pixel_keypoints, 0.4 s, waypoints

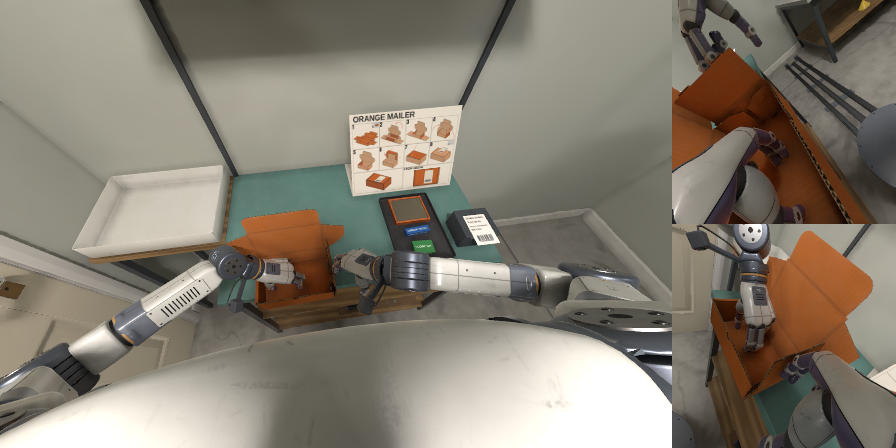R 38 155 610, -9 61 78, -71 -59 38, 75, tips 15 2 124, 23 92 125, 6 93 125, -10 40 65, -21 39 59. L -157 196 708, 0 53 85, -99 12 -8, 58, tips 15 -10 124, 23 -85 125, 6 -82 125, -10 -40 65, -22 -40 59. Base. Head -9 57. Camera 1568, 0 -54 -84

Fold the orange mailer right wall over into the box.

R506540504523584508494564498t500502500i501498500m500496500r500500500l500500500 L442575514435597510463591512t500499501i501500500m500498501r500500500l500500500 B500500500 E500500
